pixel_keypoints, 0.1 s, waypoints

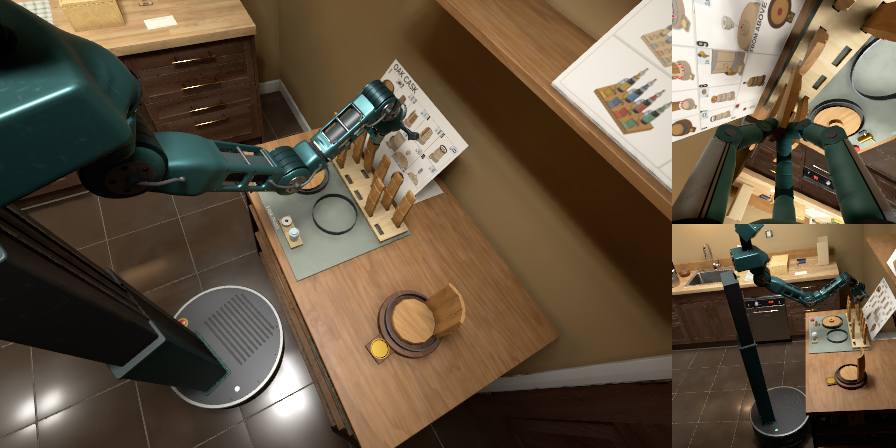R 115 -272 974, -19 16 97, -91 36 -23, 4, tips 0 -16 153, 7 4 148, -6 4 148. Base. Camera 925, 12 -49 -86

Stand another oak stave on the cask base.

R561286385556322401545325404t500530481i487484488m510485489 B500500500
